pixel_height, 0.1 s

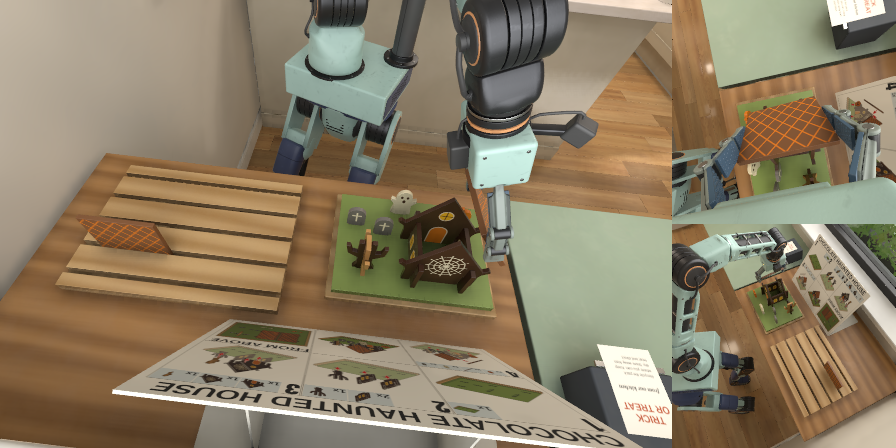R 249 398 305, 32 95 -2, -4 -1 -100, 121. Camera 545, 5 81 58, 100 -7 0

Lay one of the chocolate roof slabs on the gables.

R477227120502506497491
